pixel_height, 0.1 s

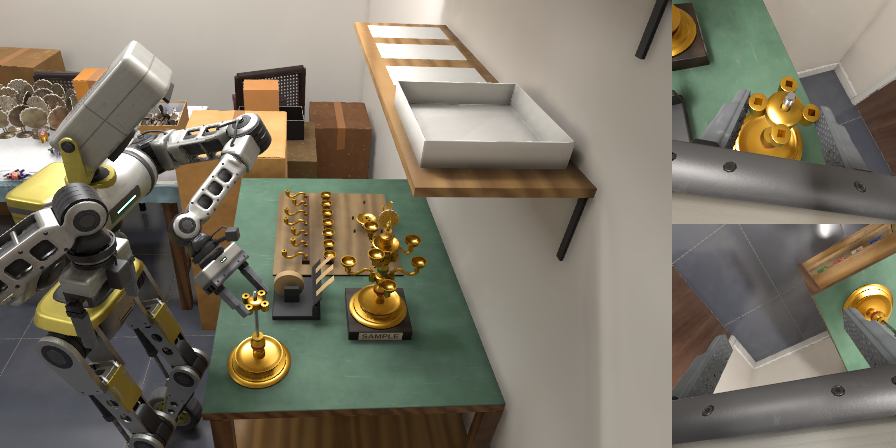R -341 618 582, 0 100 0, 21 0 98, 110. L -141 763 771, 71 62 -34, -44 0 -90, 64. Base. Camera 966, 3 58 81, 100 -5 0

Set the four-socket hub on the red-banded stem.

R111313348 L253312164500500500490 B500500500
